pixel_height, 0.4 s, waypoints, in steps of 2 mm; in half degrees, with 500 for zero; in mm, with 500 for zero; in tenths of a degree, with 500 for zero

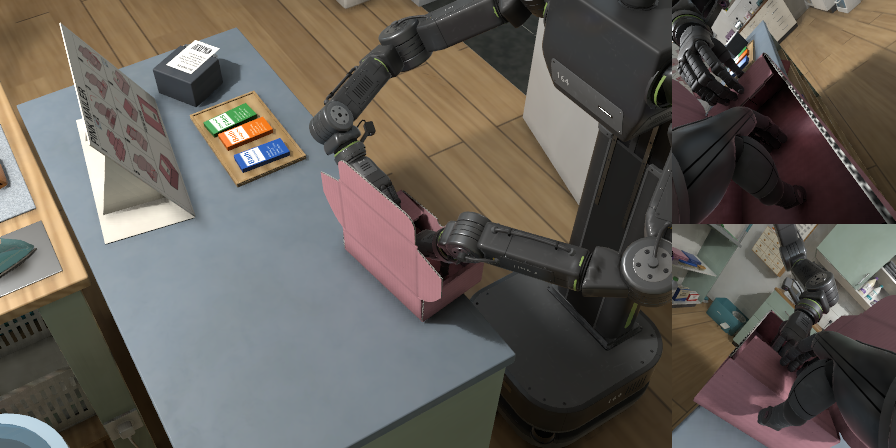R 42 1161 1065, 21 94 -28, 55 -35 -76, 55, tips 13 6 105, 18 73 105, 4 74 105, -11 73 102, -23 75 91. L 124 1215 967, -2 100 0, 65 1 -76, 54, tips 9 -6 104, 16 -73 105, 3 -72 105, -10 -73 102, -23 -74 92. Base. Camera 2089, -4 75 66, 100 5 0

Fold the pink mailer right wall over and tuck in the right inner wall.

R385214460513500508492t500503499i500495500m500495500r500495500l500494500 L430268431500500498499t503500501i502501500m500500500r500500500l500500500 B500500500
